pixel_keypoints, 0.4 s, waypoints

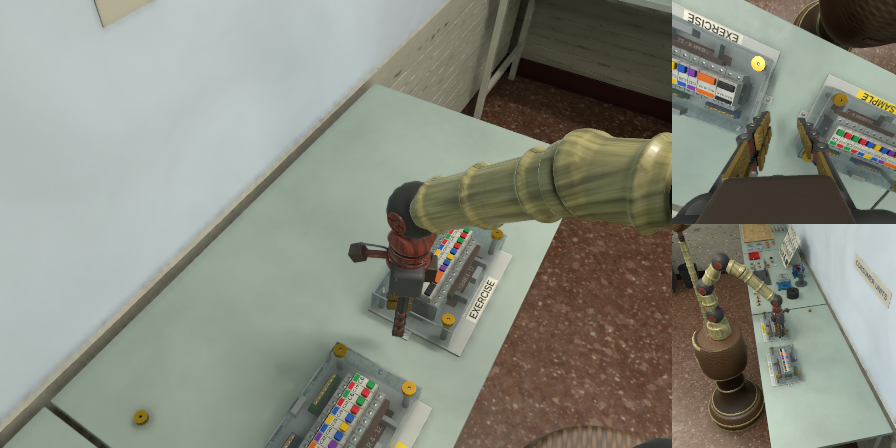R 113 164 986, 0 66 75, -12 74 -66, 43. Base. Camera 975, 0 -67 -74

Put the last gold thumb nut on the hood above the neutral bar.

R497600473486641471508679479 B500500500
